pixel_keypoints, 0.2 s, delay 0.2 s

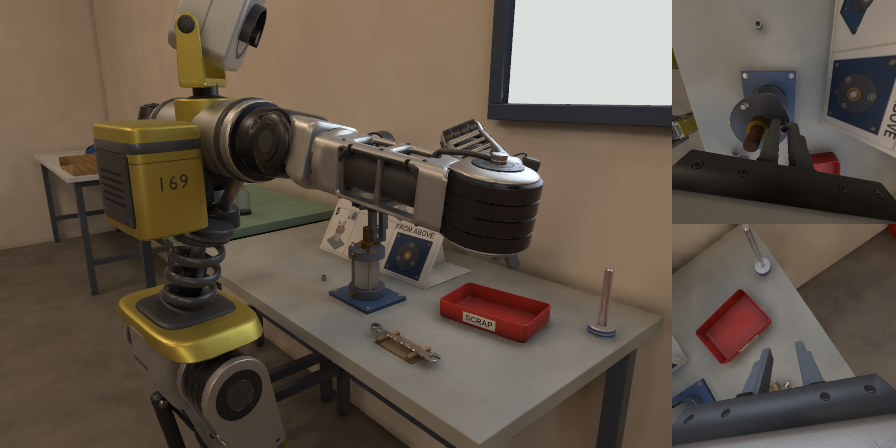R 281 54 820, 41 84 35, 28 25 -93, 32. L 96 28 1135, 1 96 27, 91 -12 39, 12. Base. Camera 473, -2 -96 -26

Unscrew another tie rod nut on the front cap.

R644454500657540500676554500 L541438499548511504532517493 B500500500
